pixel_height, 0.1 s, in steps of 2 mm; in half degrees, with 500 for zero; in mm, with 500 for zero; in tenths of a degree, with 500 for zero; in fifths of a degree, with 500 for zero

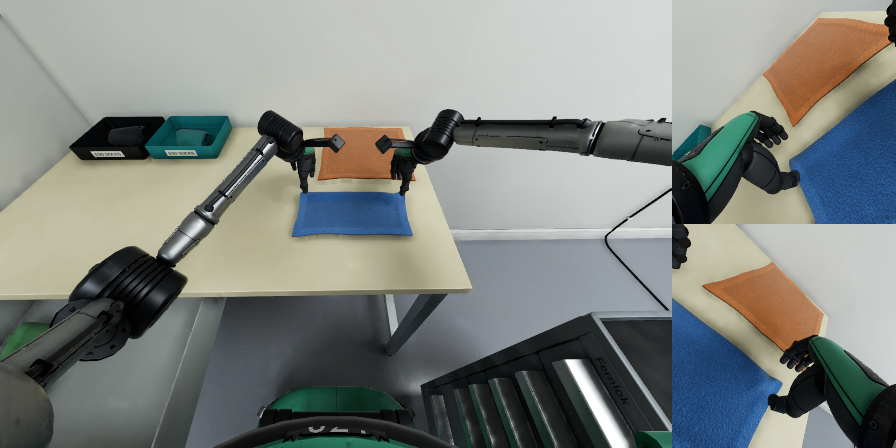R 170 435 497, 1 100 -4, -9 4 100, 51, tips 15 14 124, 21 80 125, 4 80 125, -12 81 121, -28 82 109. L -77 434 505, -1 100 -3, -11 -3 -99, 51, tips 15 -14 124, 21 -80 125, 4 -80 125, -12 -81 121, -28 -82 109. Base. Head 0 44. Camera 1296, 0 78 63, 100 0 0

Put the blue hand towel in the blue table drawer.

R399182437501482501501t500500500i500500500m500500500r500500500l500500500 L307177437501519499501t500500500i500500500m500500500r500500500l500500500 B500500500 E500500
